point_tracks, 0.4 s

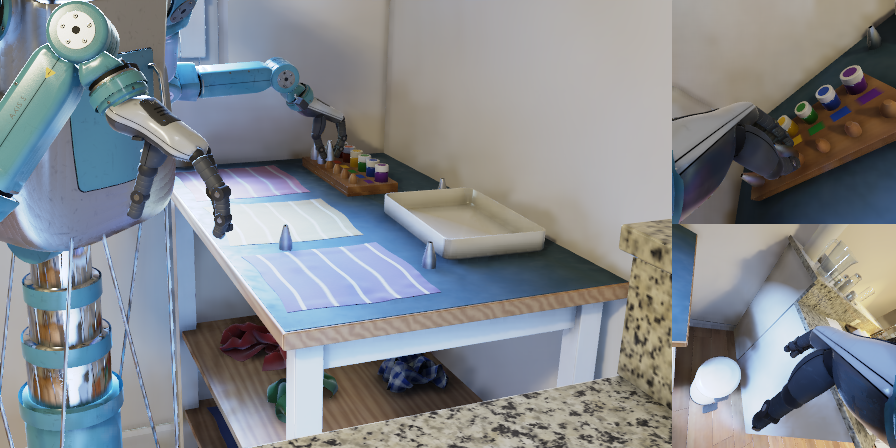R -179 -9 969, -2 95 31, 92 14 -37, 96, tips 15 -12 123, 21 106 124, 4 106 125. L -13 -165 1970, 6 93 36, -84 24 -49, 17, tips 15 -29 124, 21 -60 125, 4 -62 125. Base. Camera 508, 2 -95 -31
0: (173.8, 110.5, 0.932)
1: (135.2, 208.3, 0.991)
2: (221.8, 222.4, 0.947)
3: (0.015, -0.012, 0.123)
4: (0.021, 0.106, 0.124)
5: (0.004, 0.106, 0.125)
10: (326.0, 100.5, 1.927)
11: (322.6, 153.1, 1.961)
12: (336.0, 149.9, 1.979)
13: (0.015, -0.029, 0.124)
14: (0.021, -0.060, 0.125)
15: (0.004, -0.062, 0.125)
base: (0.000, 0.000, 0.000)

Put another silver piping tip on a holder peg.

10: (326.2, 105.8, 1.930)
11: (325.4, 157.6, 1.968)
12: (333.6, 155.6, 1.979)
13: (0.016, -0.040, 0.122)
14: (0.021, -0.054, 0.123)
15: (0.004, -0.058, 0.124)
